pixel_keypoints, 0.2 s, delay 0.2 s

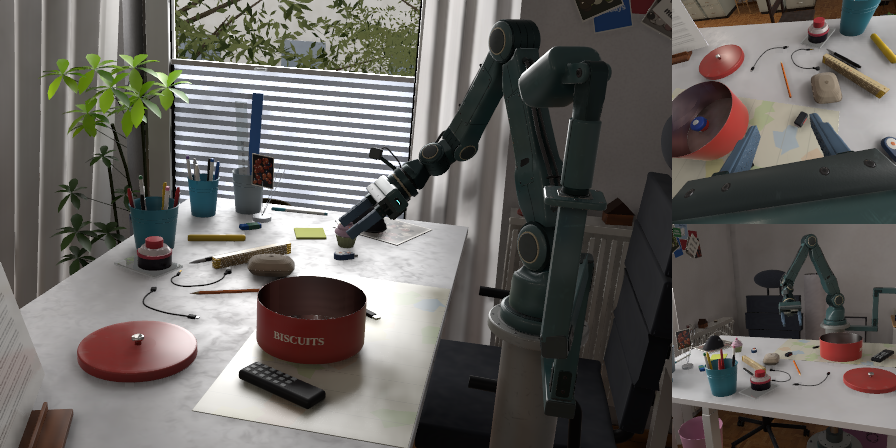R 28 4 1639, -79 62 5, -18 -31 93, 70. Camera 658, 5 -95 -31

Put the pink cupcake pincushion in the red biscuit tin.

R569437530520492545524472547
